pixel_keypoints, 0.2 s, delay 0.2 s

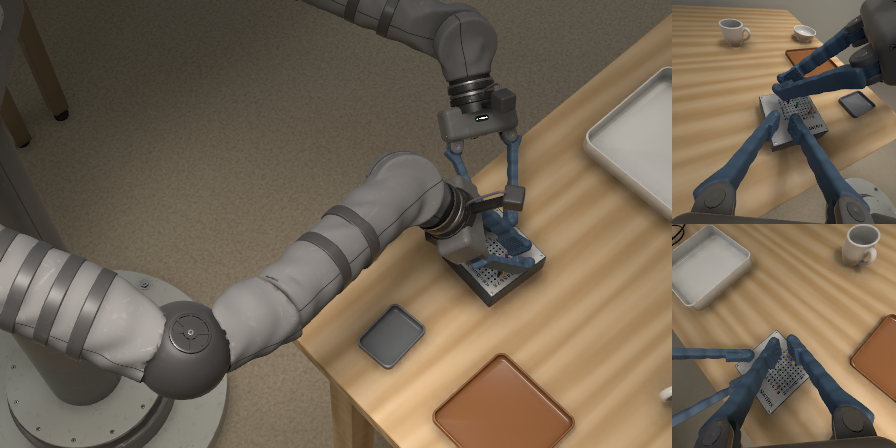R 242 41 1403, 65 34 68, 6 87 -49, 10. L 221 -6 1446, 21 97 7, -97 22 -10, 14. Camera 1315, -2 -49 -87

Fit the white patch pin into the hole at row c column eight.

R629500500 L640371509644503510670494511
